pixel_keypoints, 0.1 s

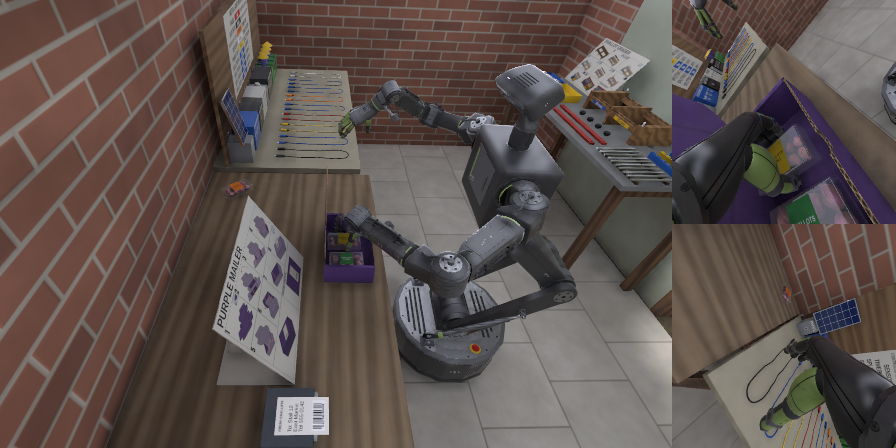R 81 -379 1482, -19 43 88, -92 23 -32, 96, tips 15 -12 123, 21 105 124, 4 107 125, -13 107 122, -28 104 102. L 38 57 1224, -21 72 67, 1 68 -73, 55, tips 15 -9 124, 21 -79 125, 4 -79 125, -12 -79 121, -27 -77 109. Base. Camera 905, 4 -73 -68

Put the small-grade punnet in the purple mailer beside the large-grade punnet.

R526333500t500500499i500500500m500500500r500500500l500500500 L518488505510535510510517501t499481498i500510499m500506499r500504499l500501500 B500500500
